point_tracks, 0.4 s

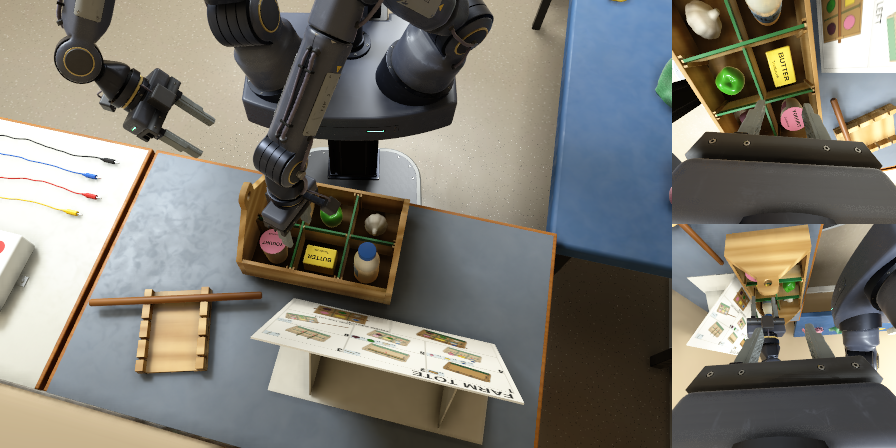R -241 -158 956, 71 44 55, 22 -88 42, 60. L -78 10 1059, 5 50 86, -53 74 -40, 53. Base. Camera 1892, -3 -43 -90
0: (138.4, 95.9, 0.890)
1: (192.2, 152.8, 0.939)
2: (207.0, 116.4, 0.972)
10: (287.9, 194.7, 0.955)
11: (285.1, 242.1, 1.044)
12: (306.0, 214.4, 1.073)
base: (0.000, 0.000, 0.000)

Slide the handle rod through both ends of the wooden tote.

0: (138.4, 95.9, 0.890)
1: (192.3, 152.8, 0.939)
2: (207.1, 116.4, 0.972)
10: (265.9, 225.2, 0.930)
11: (265.2, 269.1, 1.021)
12: (276.7, 238.7, 1.052)
